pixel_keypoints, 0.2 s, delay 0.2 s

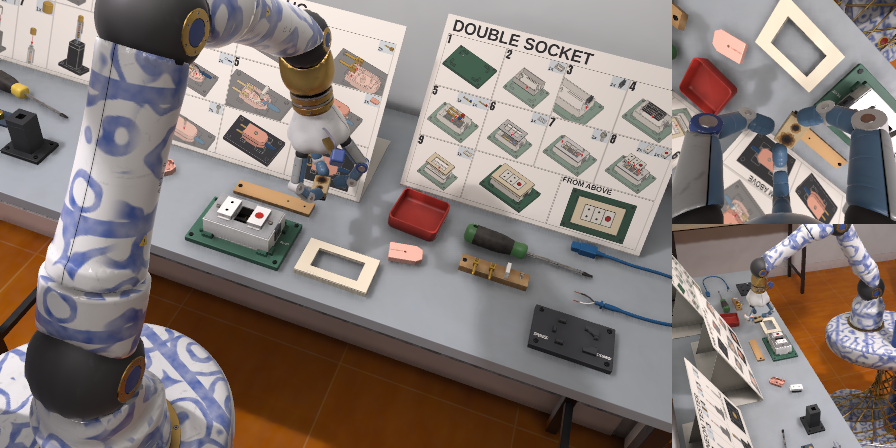R -14 -57 1056, 12 74 66, -98 -3 21, 34, tips 0 -20 128, 26 9 132, -26 9 132. Base. Camera 798, 9 -71 -70

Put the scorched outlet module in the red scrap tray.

R547345518565434525541438517t500500501i487498493m514498494
